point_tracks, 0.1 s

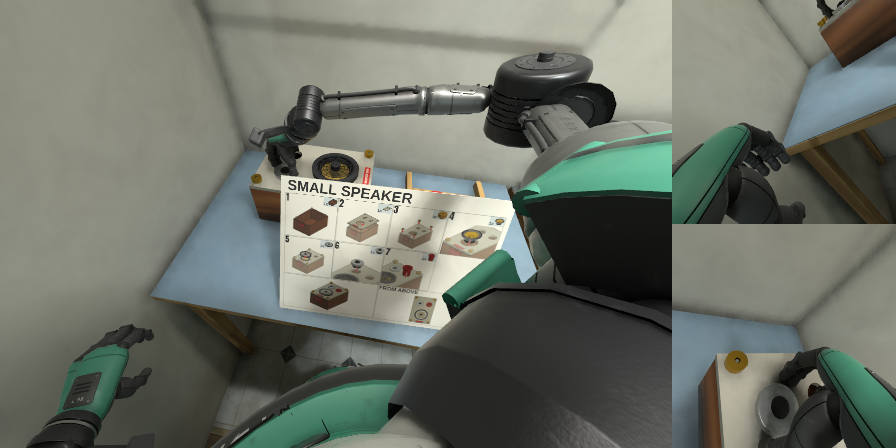R -132 -141 645, -3 62 79, -64 -62 46, 67, tips 15 6 124, 23 89 125, 7 88 125, -10 40 62, -22 40 56. L -358 246 468, -13 25 96, 18 96 -22, 46, tips 15 -17 124, 21 -77 125, 4 -77 125, -13 -77 121, -27 -79 109. Base. Head -35 48. Camera 571, 3 -62 -78
0: (276.7, 125.2, 0.551)
1: (293.2, 177.3, 0.625)
2: (274.6, 159.7, 0.665)
3: (0.015, 0.006, 0.124)
4: (0.023, 0.089, 0.125)
5: (0.007, 0.088, 0.125)
6: (-0.010, 0.040, 0.062)
7: (-0.022, 0.040, 0.056)
10: (92.4, 376.2, 0.353)
11: (143.9, 373.4, 0.461)
12: (143.4, 335.8, 0.476)
13: (0.015, -0.017, 0.124)
14: (0.021, -0.077, 0.125)
15: (0.004, -0.077, 0.125)
16: (-0.013, -0.077, 0.121)
17: (-0.027, -0.079, 0.109)
base: (0.000, 0.000, 0.000)
head: (-0.611, 0.839)

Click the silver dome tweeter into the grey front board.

0: (276.3, 121.4, 0.544)
1: (291.9, 173.4, 0.621)
2: (275.2, 157.8, 0.656)
3: (0.015, 0.016, 0.124)
4: (0.023, 0.083, 0.125)
5: (0.007, 0.084, 0.125)
6: (-0.010, 0.041, 0.065)
7: (-0.021, 0.039, 0.059)
10: (92.5, 376.0, 0.353)
11: (144.0, 373.5, 0.461)
12: (143.4, 335.7, 0.476)
14: (0.021, -0.078, 0.126)
15: (0.004, -0.078, 0.125)
17: (-0.028, -0.079, 0.109)
